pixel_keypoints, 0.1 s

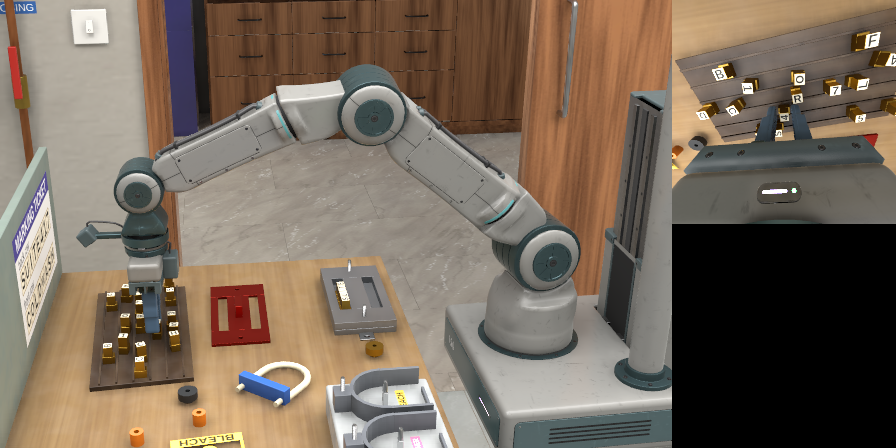R -284 151 1448, 0 92 40, -8 -39 92, 21. Base. Camera 737, 0 -92 -39

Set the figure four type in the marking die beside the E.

R311538500317647507318638493
